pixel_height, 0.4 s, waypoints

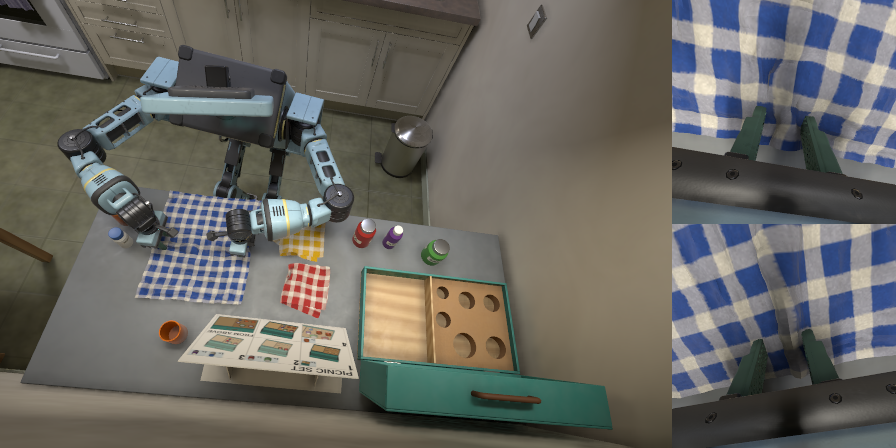R -439 1098 424, 7 100 0, -8 0 -100, 37. L -180 1097 410, -7 100 1, 7 -1 100, 37. Base. Camera 1111, 12 90 43, 99 -13 0

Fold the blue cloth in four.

R164240011500500500491 L242248011500500500492 B500500500
